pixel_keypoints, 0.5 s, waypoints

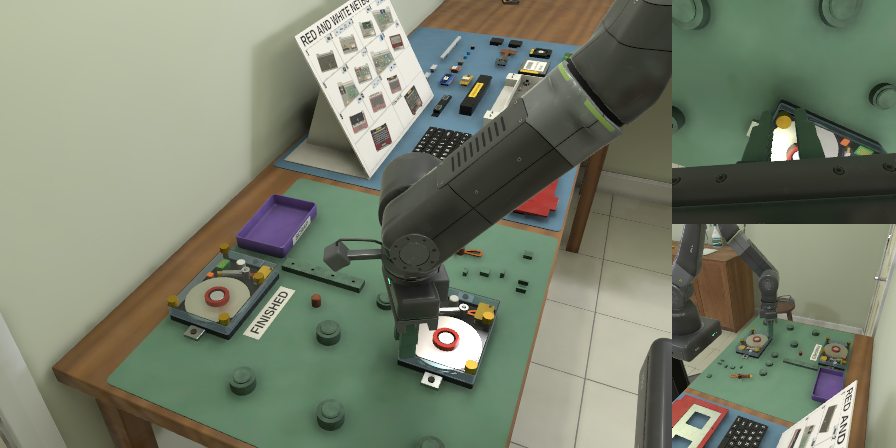R 89 150 762, 2 81 59, -10 -59 80, 21. Base. Camera 616, -2 -81 -59

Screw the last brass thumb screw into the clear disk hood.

R574565500580683506556658494 B500500500
